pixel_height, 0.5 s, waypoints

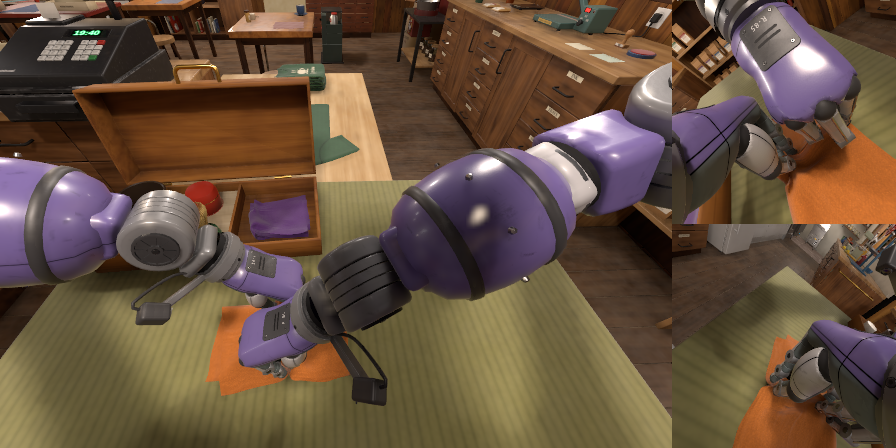R -79 410 99, 0 100 0, -100 0 -7, 0, tips 14 36 125, 25 46 124, 6 49 126, -10 41 58. L -84 410 178, 0 100 0, -100 0 -7, 0, tips 16 -37 124, 24 -49 125, 7 -49 124, -10 -43 56. Base. Head 3 48. Camera 438, 0 74 67, 100 0 0

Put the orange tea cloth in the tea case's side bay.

R283349048500499499500t503518494i497494498m499493496r500502498 L286297048500500500501t501484494i497508497m499505497r500500500
